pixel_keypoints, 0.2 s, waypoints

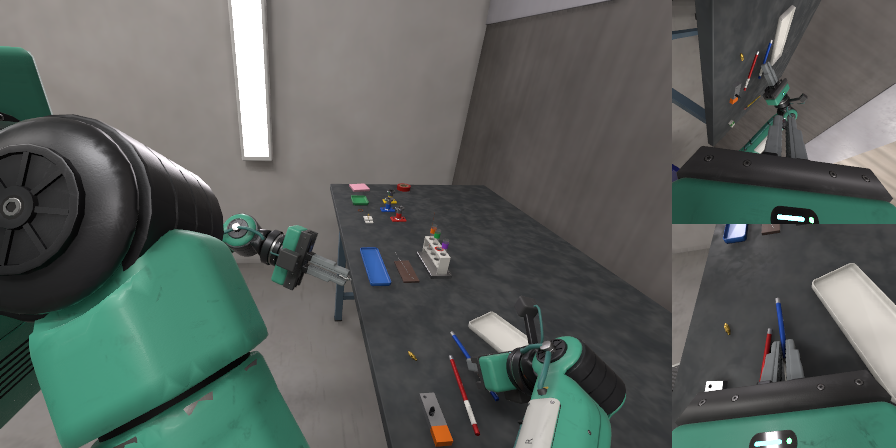R 260 258 587, -18 34 93, 98 -5 20, 7. L 9 96 592, 92 35 -19, 33 -93 -14, 6. Camera 517, 5 -89 -45

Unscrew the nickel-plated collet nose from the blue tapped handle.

R682731514636721515646720509 L447540501506568501503584500
